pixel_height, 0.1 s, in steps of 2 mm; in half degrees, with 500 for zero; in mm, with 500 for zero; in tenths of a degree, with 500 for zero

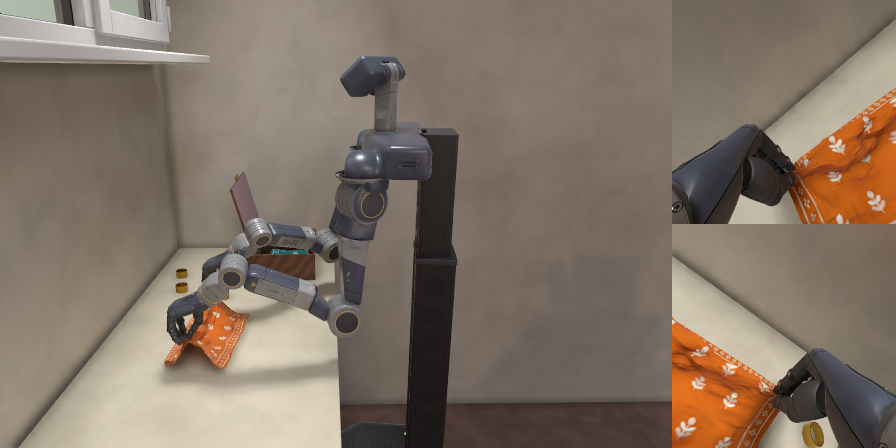R -374 656 1442, -16 99 1, -99 -16 6, 0, tips 15 36 125, 22 49 125, 5 50 127, -13 47 121, -28 49 110. L -388 657 1174, -15 99 1, 99 15 -7, 0, tips 16 -35 123, 21 -47 125, 4 -44 124, -12 -47 122, -28 -49 109. Base. Camera 1542, 0 29 96, 100 0 0

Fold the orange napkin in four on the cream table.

R207283455501499505500t506545475i497477488m500485492r500500500l500501500 L178327454500498507500t504466483i497522488m501508495r500500500l500500500 B500500500
